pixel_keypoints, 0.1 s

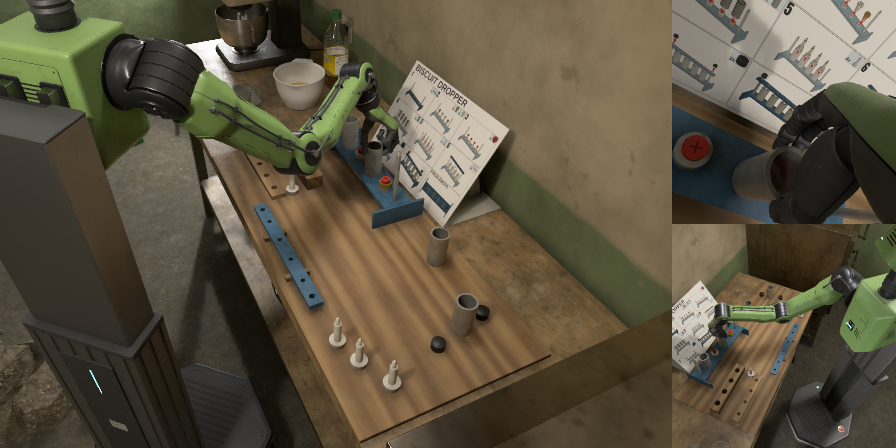R 103 -202 1465, -21 81 54, 94 2 34, 39, tips 7 20 124, 24 73 125, 7 75 125, -10 44 56. Base. Camera 969, 0 -75 -66

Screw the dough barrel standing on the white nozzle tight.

R549325500528385500545388498t500499500i500501500m500501500r500499500 B500500500
